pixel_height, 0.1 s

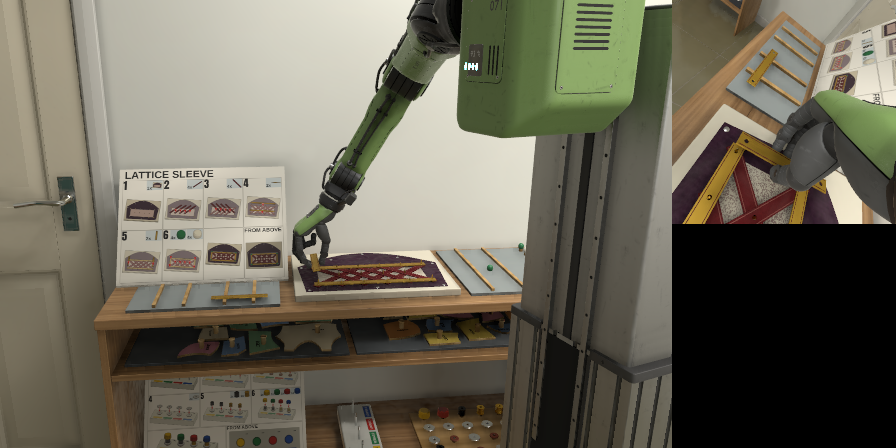R -54 481 1370, 12 99 1, -99 12 -7, 16, tips 14 30 124, 24 60 125, 6 61 125, -10 40 63. Base. Camera 548, 0 27 96, 100 0 0

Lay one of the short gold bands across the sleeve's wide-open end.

R315264056501500504485t501503499i500499500m500499500r500500500 B500500500
